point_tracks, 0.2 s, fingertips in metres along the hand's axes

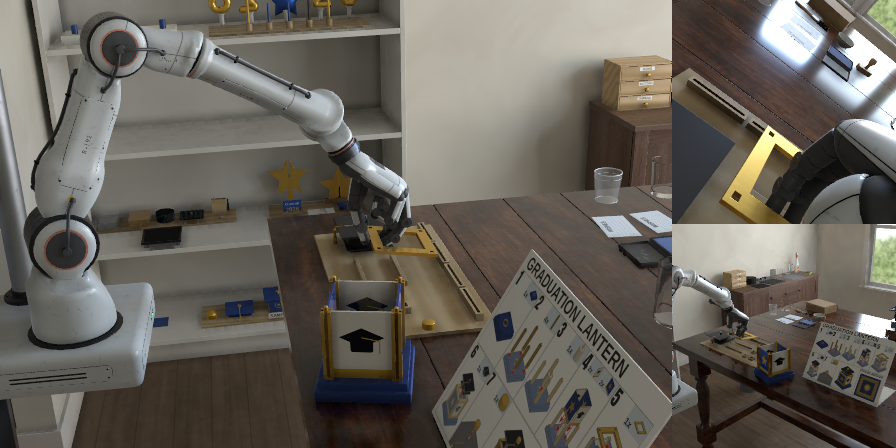R 80 25 1809, -7 93 35, 99 2 15, 16, tips 21 49 176, 34 86 177, 8 86 178, -14 60 80, -31 59 72. Base. Camera 778, -4 -93 -37
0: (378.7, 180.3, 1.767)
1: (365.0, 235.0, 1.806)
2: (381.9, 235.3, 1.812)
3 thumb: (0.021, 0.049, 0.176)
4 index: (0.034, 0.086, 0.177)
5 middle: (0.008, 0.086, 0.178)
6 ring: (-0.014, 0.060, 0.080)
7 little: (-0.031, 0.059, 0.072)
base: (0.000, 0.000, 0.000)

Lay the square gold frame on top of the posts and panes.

0: (373.2, 170.4, 1.727)
1: (365.6, 226.6, 1.770)
2: (375.8, 226.4, 1.773)
3 thumb: (0.024, 0.080, 0.164)
4 index: (0.031, 0.071, 0.172)
5 middle: (0.007, 0.069, 0.170)
6 ring: (-0.015, 0.060, 0.080)
